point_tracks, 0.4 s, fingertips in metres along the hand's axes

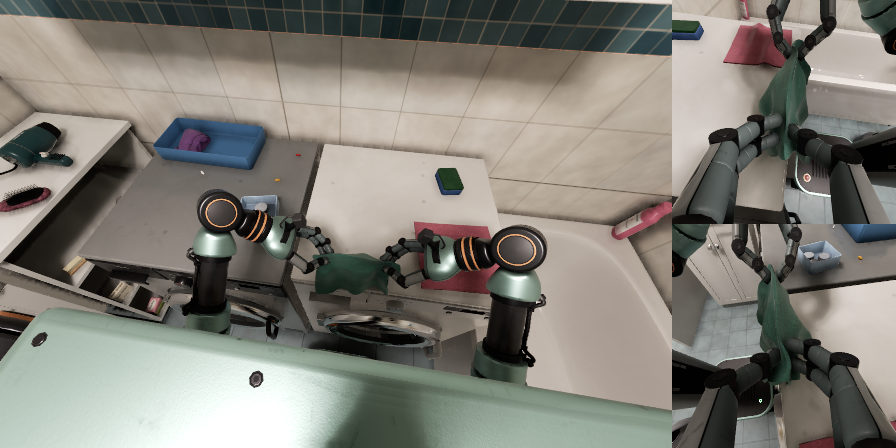R 116 89 537, -72 22 65, 23 -81 54, 4, tips 0 -10 144, 12 10 146, -12 12 144. L -27 71 547, 74 41 53, -5 83 -56, 4, tips 0 10 144, 12 -10 146, -12 -12 145. Base. Head 9 57. Camera 1482, 0 -54 -84
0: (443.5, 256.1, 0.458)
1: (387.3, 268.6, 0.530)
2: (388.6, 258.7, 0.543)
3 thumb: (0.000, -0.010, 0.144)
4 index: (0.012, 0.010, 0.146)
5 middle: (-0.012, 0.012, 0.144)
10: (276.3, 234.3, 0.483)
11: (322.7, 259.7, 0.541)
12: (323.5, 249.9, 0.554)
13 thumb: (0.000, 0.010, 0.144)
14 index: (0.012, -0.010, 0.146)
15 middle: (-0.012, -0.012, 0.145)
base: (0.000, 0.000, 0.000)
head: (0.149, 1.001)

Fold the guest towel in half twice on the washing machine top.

0: (442.3, 294.8, 0.446)
1: (385.0, 307.1, 0.511)
2: (385.7, 298.2, 0.524)
3 thumb: (0.000, 0.012, 0.131)
4 index: (0.012, -0.010, 0.136)
5 middle: (-0.012, -0.003, 0.138)
10: (269.5, 270.1, 0.472)
11: (316.7, 296.7, 0.522)
12: (317.8, 288.0, 0.535)
13 thumb: (0.000, -0.013, 0.131)
14 index: (0.012, 0.009, 0.136)
15 middle: (-0.012, 0.004, 0.137)
head: (0.147, 1.000)
